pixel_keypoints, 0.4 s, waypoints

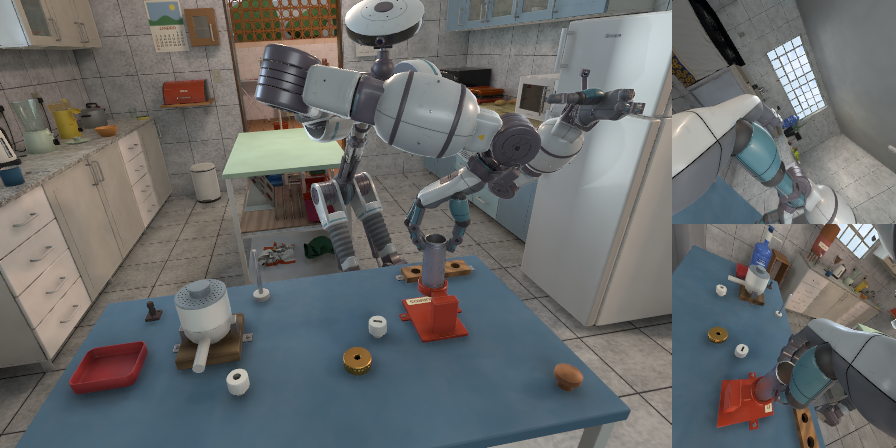R 217 39 785, 4 90 43, -93 -12 33, 40, tips 21 28 153, 34 88 155, 8 89 154. L 537 -267 777, -87 10 -49, -50 -28 82, 119, tips 21 14 152, 30 -130 154, 6 -130 154. Camera 1388, -5 -90 -44

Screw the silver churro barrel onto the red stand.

R603449502609529505588524499t502525494i498487497m500487496 L775318500t500500500i500500500
